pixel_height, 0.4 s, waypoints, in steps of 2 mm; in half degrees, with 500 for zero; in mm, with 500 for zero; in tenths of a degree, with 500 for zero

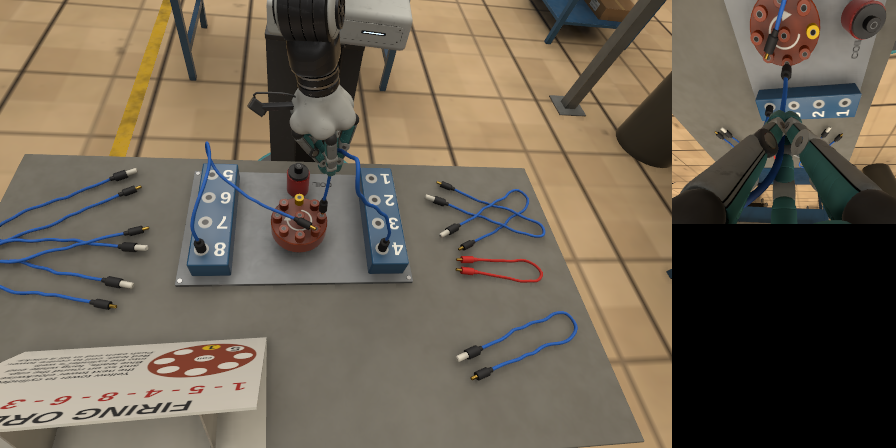R 44 481 435, 19 98 -7, 82 -12 55, 4, tips 0 -8 151, 8 -1 151, 5 10 152, -7 9 152, -10 -3 152. Base. Camera 1537, 10 84 54, 99 -12 0

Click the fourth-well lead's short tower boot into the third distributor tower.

R327165523500500500502t500517491i481504490m488482489r514480488l521507488 B500500500
